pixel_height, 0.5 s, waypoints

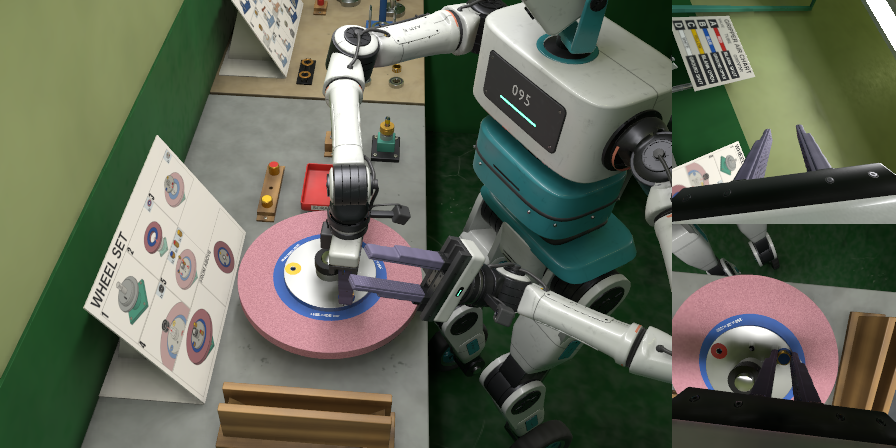R 25 975 785, 0 100 0, -14 0 -99, 23. L 47 740 638, -88 -43 -20, 38 -89 24, 45. Base. Camera 1102, 0 71 70, 100 -1 0

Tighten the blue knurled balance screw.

R346290126500633500477 L366267362 B500500500
